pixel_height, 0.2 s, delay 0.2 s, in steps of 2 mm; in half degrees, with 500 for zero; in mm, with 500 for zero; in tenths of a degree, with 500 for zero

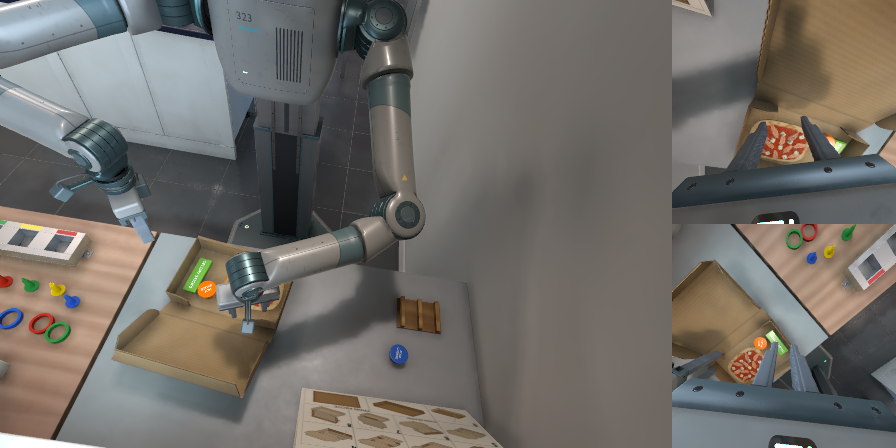R -349 705 455, 0 100 0, -53 0 85, 22. L -113 861 347, -8 99 13, -96 -4 -28, 62. Base. Camera 1757, 10 80 59, 99 -12 0

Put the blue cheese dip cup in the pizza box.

R144231526500500500500 L294319447495577503503 B500500500
